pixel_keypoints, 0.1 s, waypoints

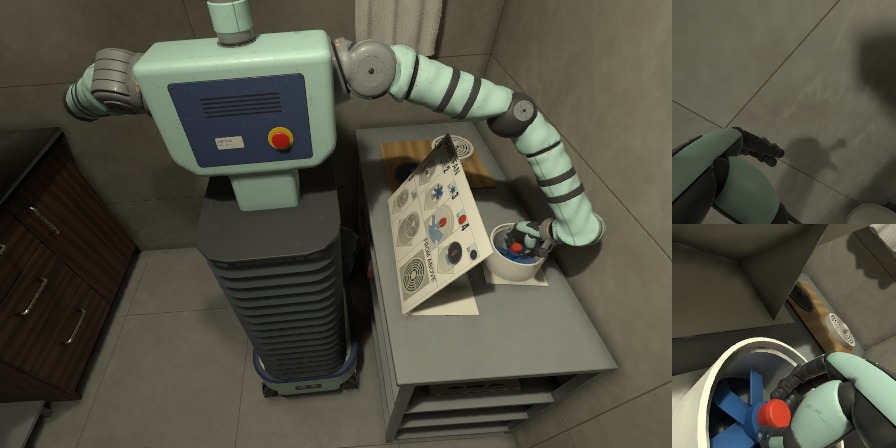R 488 63 923, 4 67 74, -32 -69 65, 24, tips 13 22 104, 20 57 105, 5 59 105. L -373 -391 1106, 4 67 74, 9 74 -67, 81, tips 13 10 103, 18 -89 104, 3 -89 105. Base. Camera 817, -4 -67 -74

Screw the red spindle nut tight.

R696488500680538508677528493t504536482i498482493m499482492 L373263500382331500387308500 B500500500
